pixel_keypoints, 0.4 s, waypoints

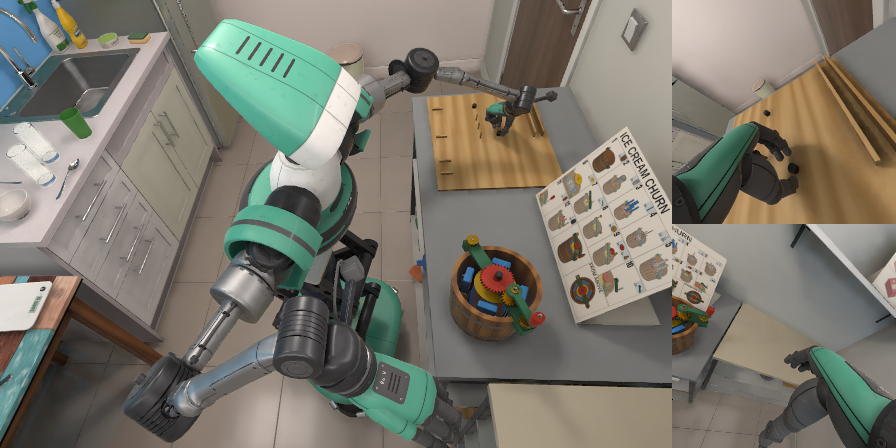R 93 237 529, 13 59 80, 94 19 -29, 96, tips 15 -12 123, 21 106 124, 4 106 125, -13 107 122, -28 104 102. L 572 -333 1371, 12 59 80, 19 77 -60, 30, tips 15 -24 125, 24 -69 126, 6 -69 125, -10 -40 66, -21 -39 60. Base. Camera 1004, -13 -59 -80

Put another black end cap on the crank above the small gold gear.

R569722500t500500500 L668318507664366509659355504t500500500i500500500m500500500r500500500l500500500 B500500500
